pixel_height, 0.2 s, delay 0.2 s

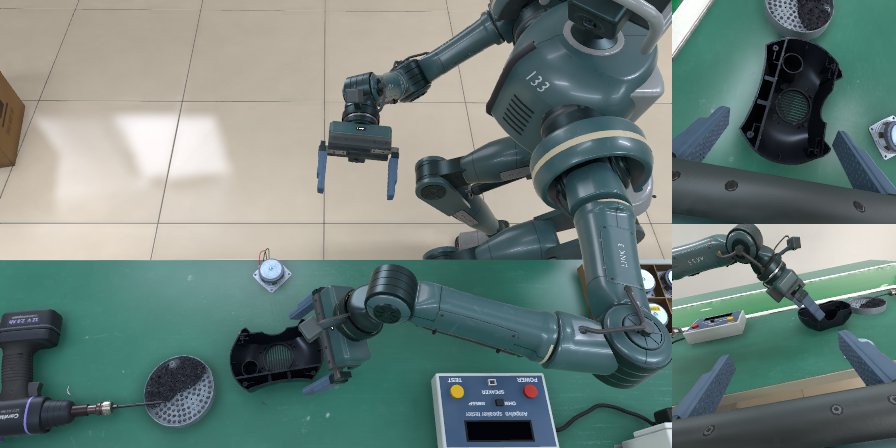R 45 719 501, -8 12 -99, -100 -6 7, 110. L -37 778 235, -56 82 -11, -22 -2 98, 110. Camera 837, 1 86 51, 100 -1 0

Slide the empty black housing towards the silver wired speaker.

R355187118 L304350054500500500500
